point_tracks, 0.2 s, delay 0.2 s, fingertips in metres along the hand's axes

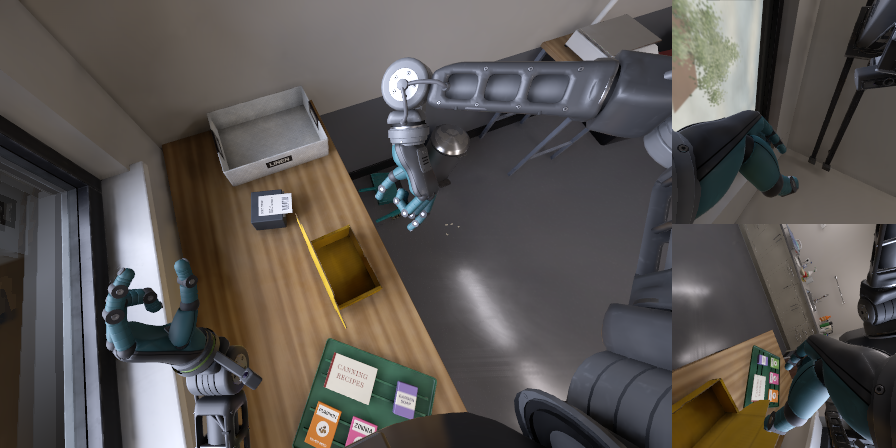R 122 -29 532, -36 62 70, 65 70 -29, 51, tips 15 2 124, 15 92 125, 6 44 74, -10 40 66. L -206 58 302, 16 -97 -18, 57 -6 82, 25, tips 15 -19 124, 16 -75 126, 6 -44 74, -10 -40 66. Base. Head -22 68. Camera 896, 0 -38 -93
0: (432.4, 162.1, 0.449)
1: (383.2, 196.7, 0.542)
2: (408.3, 220.8, 0.522)
3 thumb: (0.015, 0.002, 0.124)
4 index: (0.015, 0.092, 0.125)
5 middle: (0.006, 0.044, 0.074)
6 ring: (-0.010, 0.040, 0.066)
10: (150.9, 365.5, 0.324)
11: (175.7, 270.1, 0.320)
12: (131.3, 278.5, 0.284)
13 thumb: (0.015, -0.019, 0.124)
14 index: (0.016, -0.075, 0.126)
15 middle: (0.006, -0.044, 0.074)
16 ring: (-0.010, -0.040, 0.066)
base: (0.000, 0.000, 0.000)
head: (-0.381, 1.182)

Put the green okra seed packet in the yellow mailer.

0: (432.6, 162.3, 0.448)
1: (383.4, 197.0, 0.542)
2: (408.6, 221.1, 0.522)
3 thumb: (0.016, 0.001, 0.124)
10: (150.9, 366.0, 0.324)
11: (175.6, 270.5, 0.320)
12: (131.5, 278.9, 0.284)
13 thumb: (0.015, -0.020, 0.125)
14 index: (0.015, -0.074, 0.125)
base: (-0.065, -0.001, -0.062)
